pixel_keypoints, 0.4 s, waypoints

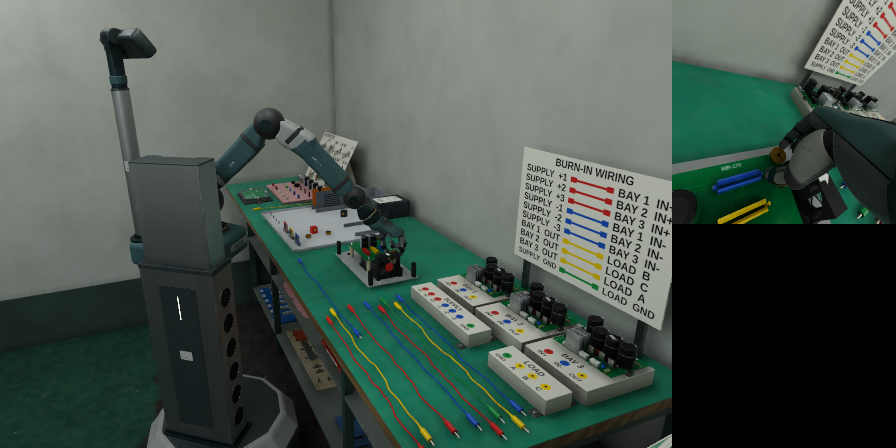R 196 91 1693, 13 84 53, 92 11 -39, 21, tips 15 21 124, 15 71 126, 6 44 74. Base. Camera 1527, -3 -94 -33

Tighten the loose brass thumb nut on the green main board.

R557488510552537497561538503t501501500i500500500m500500500 B500500500
